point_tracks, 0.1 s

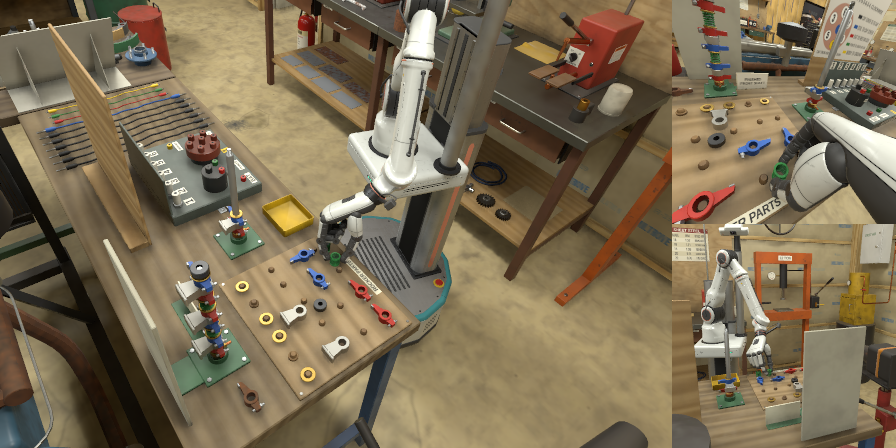R -2 88 1264, -12 92 38, -99 -15 4, 11, tips 22 43 176, 22 89 178, 9 62 103, -14 58 92, -30 56 83. Base. Camera 983, 8 -70 -71
0: (339.9, 214.8, 1.219)
1: (340.0, 255.4, 1.264)
2: (328.9, 253.7, 1.265)
3: (0.022, 0.043, 0.176)
4: (0.022, 0.089, 0.178)
5: (0.009, 0.062, 0.103)
6: (-0.014, 0.058, 0.092)
7: (-0.030, 0.056, 0.083)
base: (0.000, 0.000, 0.000)

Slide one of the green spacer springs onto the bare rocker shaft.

0: (339.9, 214.6, 1.219)
1: (338.0, 254.9, 1.264)
2: (330.9, 253.8, 1.264)
3: (0.022, 0.049, 0.175)
4: (0.023, 0.083, 0.176)
5: (0.009, 0.062, 0.098)
6: (-0.014, 0.058, 0.088)
7: (-0.029, 0.057, 0.079)
